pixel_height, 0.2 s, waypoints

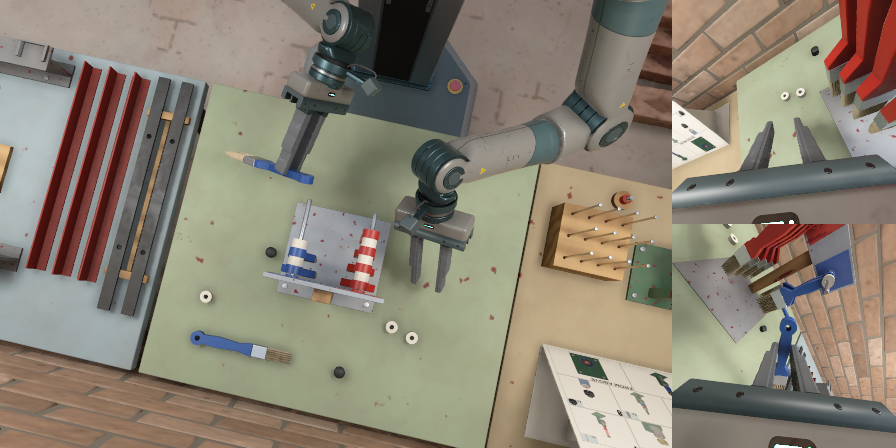R -92 1003 214, -41 45 -79, -59 -79 -15, 22. L 166 1076 11, 3 73 -69, -87 35 33, 38. Base. Camera 1166, -1 99 11, 100 1 0

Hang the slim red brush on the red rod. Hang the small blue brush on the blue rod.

R300166184469509463478 L418312070542518492500 B500500500
